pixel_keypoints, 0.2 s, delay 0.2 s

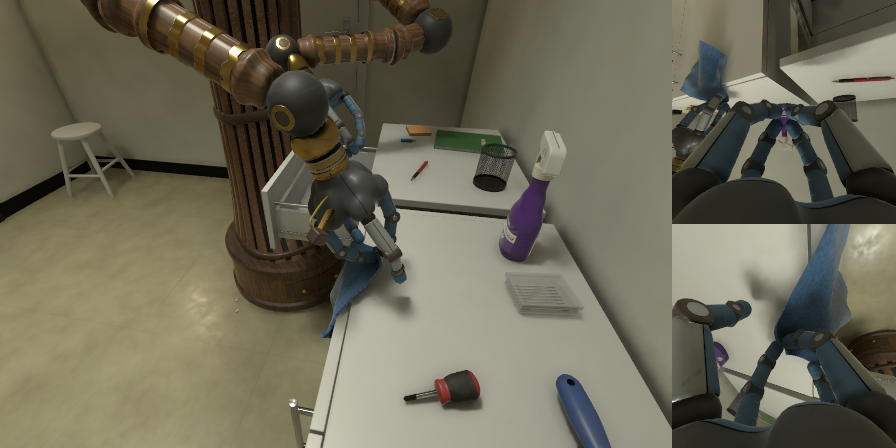R 70 51 574, 43 74 52, -38 -37 85, 125, tips 0 -72 179, 8 3 174, 0 72 179, -12 -3 176. L 40 -186 782, 60 80 -2, 10 -5 99, 13, tips 0 17 179, 17 0 179, 0 -16 179, -16 0 179. Camera 1223, -1 -81 -59

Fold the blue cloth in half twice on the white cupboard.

R539454533589559531541508530i485497490m500500500r516503490 L486325500516385504515381495t500500500i500500500m500500500r500500500
